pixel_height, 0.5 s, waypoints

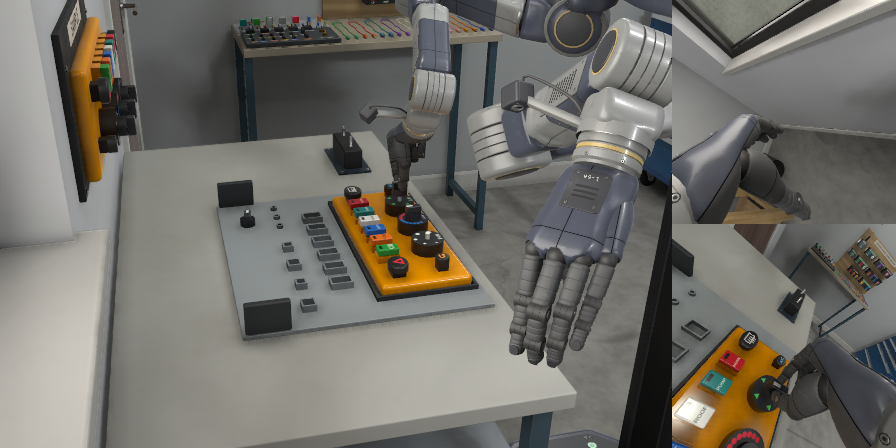R 114 579 1347, 0 100 2, -22 -2 98, 4, tips 15 32 124, 16 58 126, 7 45 65, -10 43 57, -21 41 52. L 191 391 599, 0 100 0, 58 0 82, 96, tips 15 12 123, 21 -106 124, 4 -106 125, -13 -107 122, -28 -104 102. Base. Camera 673, 0 45 90, 100 1 0

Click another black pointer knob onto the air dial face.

R399185083500500500496t500506498i501493498m500500500r500500499l500500500 L549312282 B500500500
